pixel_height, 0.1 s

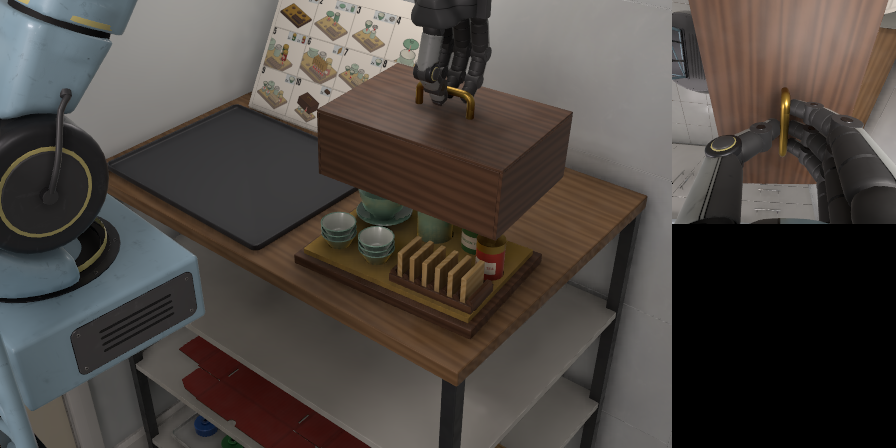R 147 547 1178, 0 100 1, 61 -1 79, 4, tips 0 -15 175, 30 12 178, 0 13 177, -30 13 178. Base. Camera 838, -2 56 83, 100 3 0

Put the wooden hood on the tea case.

R428097290500499501496t500522489i500487494m500489496r500486494 B500500500
